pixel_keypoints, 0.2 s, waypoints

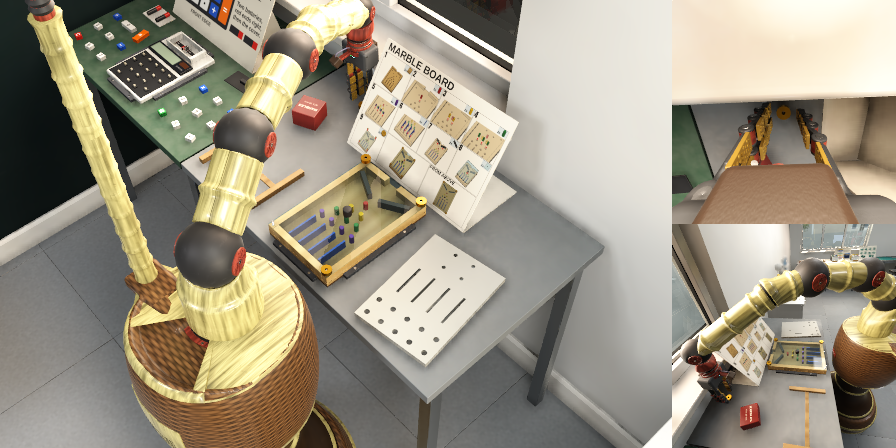R 74 -350 2172, 8 62 78, 65 57 -51, 41. Camera 1499, -5 -64 -77

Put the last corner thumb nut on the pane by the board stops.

R524258501
